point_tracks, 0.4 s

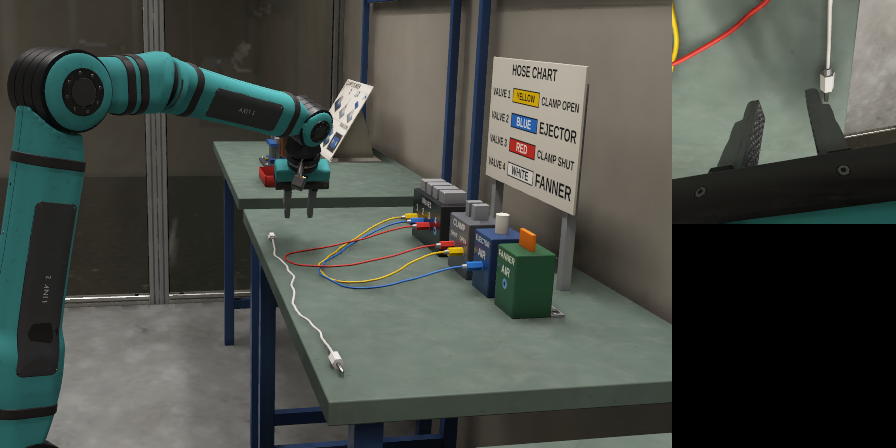R -80 -27 1805, -9 78 61, -98 2 -18, 38. Camera 463, 3 -97 -23
0: (301.6, 163.8, 1.731)
1: (310.9, 210.0, 1.810)
2: (284.2, 210.4, 1.800)

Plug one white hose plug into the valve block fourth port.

0: (285.5, 171.0, 1.742)
1: (285.7, 215.9, 1.824)
2: (261.7, 218.4, 1.795)
